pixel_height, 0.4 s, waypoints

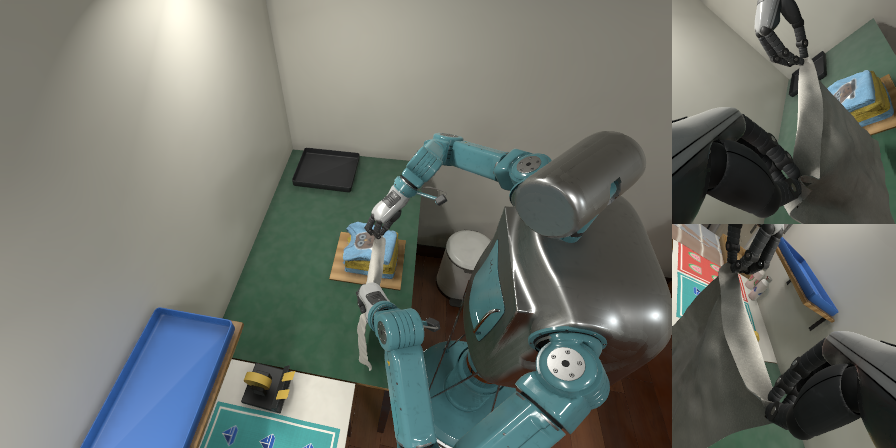R 79 820 613, -16 99 -2, -82 -15 -55, 0, tips 16 41 123, 21 56 125, 4 55 124. L 36 820 381, -13 99 8, 32 12 -94, 0, tips 15 -42 122, 21 -56 125, 4 -55 124. Base. Camera 1195, -4 78 62, 100 5 0

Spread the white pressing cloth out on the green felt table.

R380233369t500511496i499492497m500498499 L369315353500500499500t502491497i499507498m500503499 B500500500
